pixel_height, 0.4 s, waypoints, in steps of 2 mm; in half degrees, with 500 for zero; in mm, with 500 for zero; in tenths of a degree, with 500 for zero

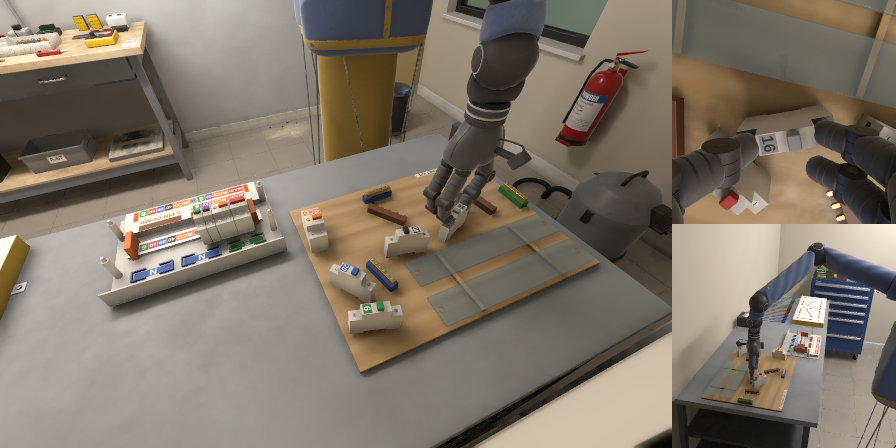R 222 402 438, 0 100 -1, -84 0 -54, 38, tips 0 -31 176, 15 32 178, -15 29 177. Base. Camera 1337, -2 71 70, 100 3 0

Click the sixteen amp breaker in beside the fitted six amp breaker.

R455205467500500500469t500533487i500468489m500475492 B500500500
